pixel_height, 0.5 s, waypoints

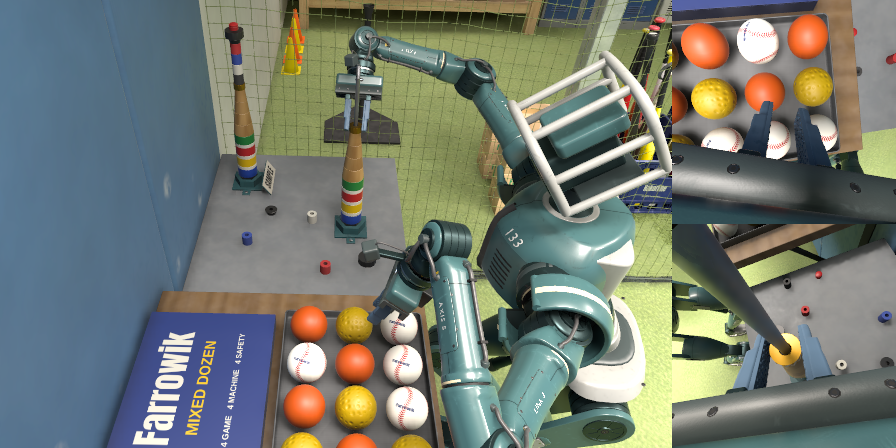R 64 699 1153, -8 71 -70, -99 1 13, 30. L 90 736 616, -39 91 14, 34 0 94, 24. Base. Camera 1030, 2 66 75, 100 -2 0

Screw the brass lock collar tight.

R353125329501607500495 L377309294 B500500500
